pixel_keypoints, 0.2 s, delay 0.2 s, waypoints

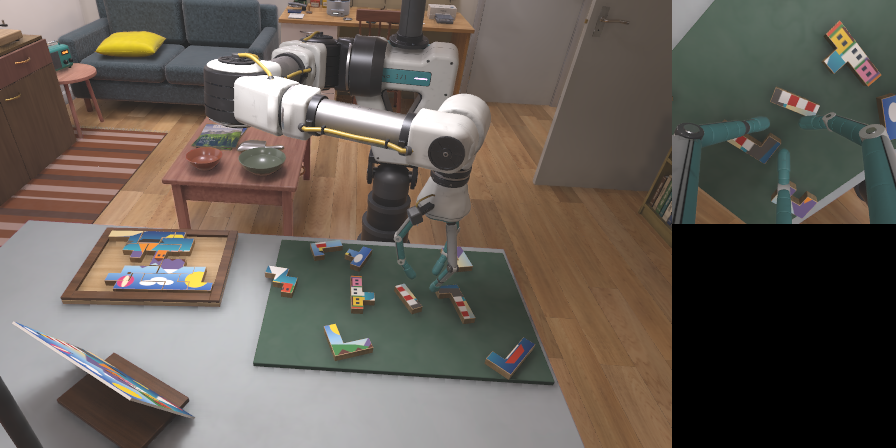R 166 95 834, -5 81 58, -27 -57 78, 39, tips 0 -26 199, 23 13 199, -23 13 199. Base. Camera 615, 4 -82 -58

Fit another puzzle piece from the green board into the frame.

R634506500631599506609573494t500500500i500500500m500500500 B500500500
